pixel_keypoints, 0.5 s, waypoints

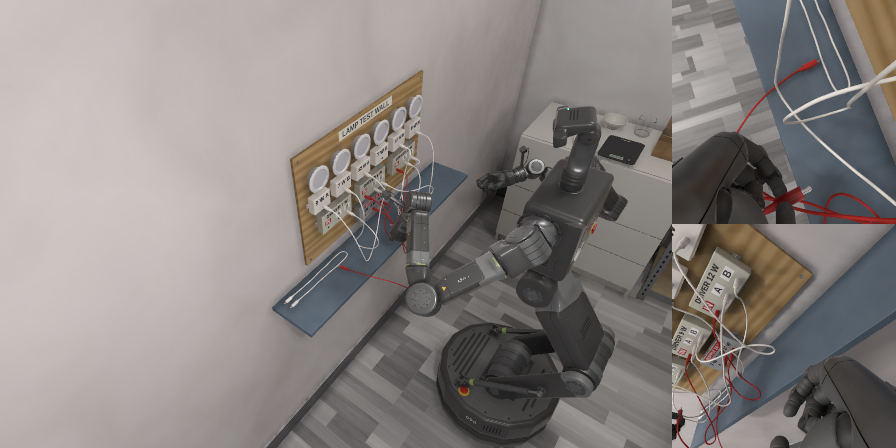R 587 -141 1790, -68 56 -47, -65 -18 73, 9, tips 18 30 107, 18 64 108, 7 44 74, -10 40 66, -22 39 60. L 220 14 1620, 10 -3 99, 42 -90 -7, 0, tips 18 -37 106, 19 -57 108, 6 -45 63, -10 -43 55, -22 -42 50. Base. Camera 2149, -5 -73 -68

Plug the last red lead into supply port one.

R662422500649446502644445498t500500500i499500500m500500500r500500500l500501500 L545501533546495531544502531t502483490i503516489m500500500r500500500l501500501 B500500500
